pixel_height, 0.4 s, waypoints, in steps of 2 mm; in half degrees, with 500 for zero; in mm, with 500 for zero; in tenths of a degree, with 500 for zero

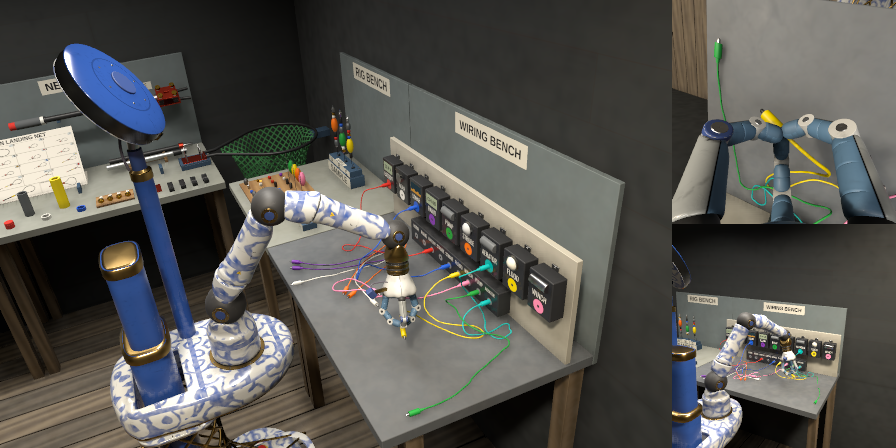R 75 999 1204, 0 95 -30, -7 30 95, 2, tips 0 -10 129, 9 1 133, -9 1 133. Base. Camera 1930, -5 49 87, 99 10 0

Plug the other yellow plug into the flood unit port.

R424316475485422493498t500505498i484494488m516494488
